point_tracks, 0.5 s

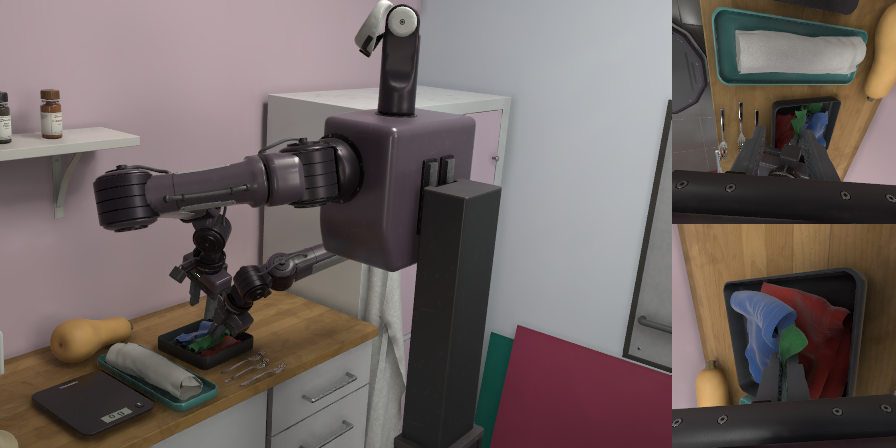R -301 270 1815, -51 64 58, 63 73 -26, 5. L -294 181 1613, -21 78 59, -72 -53 45, 40. Base. Camera 1708, 6 -96 -27
0: (233.7, 304.4, 1.745)
1: (210.0, 328.6, 1.818)
2: (216.0, 336.4, 1.811)
10: (206.7, 264.7, 1.542)
11: (192.3, 297.6, 1.627)
12: (209.6, 313.4, 1.600)
base: (0.000, 0.000, 0.000)

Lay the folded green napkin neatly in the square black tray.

0: (234.5, 306.6, 1.744)
1: (211.3, 331.5, 1.816)
2: (217.4, 339.2, 1.810)
10: (206.7, 264.7, 1.542)
11: (192.3, 297.6, 1.627)
12: (209.5, 313.4, 1.600)
